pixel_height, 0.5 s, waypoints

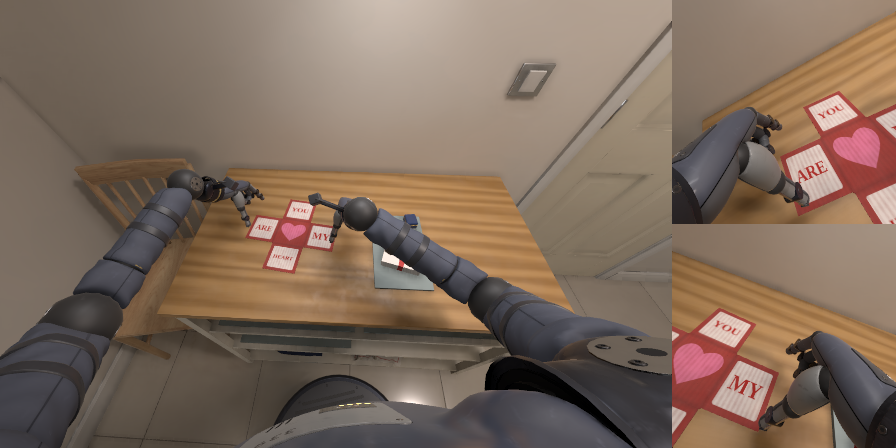R 0 579 457, -30 95 6, 19 0 98, 66, tips 15 -8 124, 16 102 125, 6 43 74, -10 40 66, -21 39 60. L -252 569 508, 30 95 -6, -19 -1 -98, 66, tips 15 8 124, 16 -102 125, 6 -43 74, -10 -40 66, -21 -39 59. Base. Head -12 52. Camera 637, 0 78 62, 100 0 0

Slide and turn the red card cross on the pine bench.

R335224053500500500499t500501500i500499500m500500500r500500500l500500500 L255212052501500500499t500499500i500501500m500500500r500500501l500500500 B500500500
